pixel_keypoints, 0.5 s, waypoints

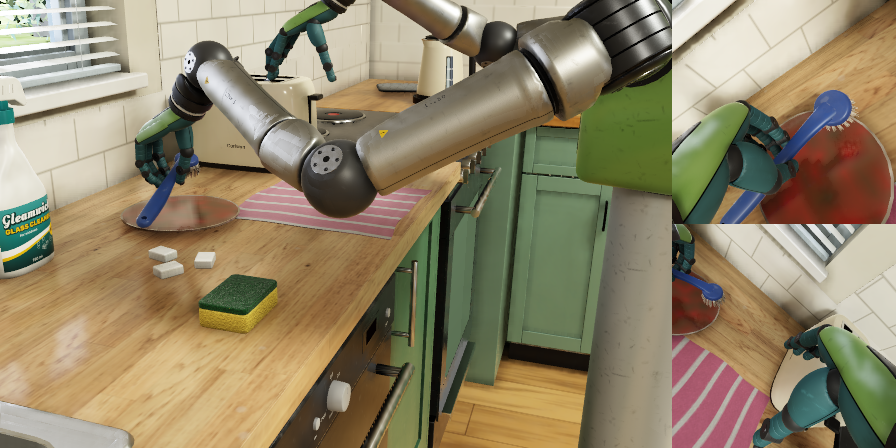R -65 -279 1340, -1 95 32, -97 -9 23, 96, tips 15 -12 123, 21 106 124, 4 106 125, -13 107 122, -28 104 102. L -271 -79 1201, 5 90 44, 93 12 -35, 8, tips 17 -38 124, 21 -60 125, 4 -60 125, -13 -59 121, -27 -58 109. Camera 391, 1 -95 -32

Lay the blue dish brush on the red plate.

R464176500 L328343502344447502334444501t497477490i499513495m500507497r501504499l500500500
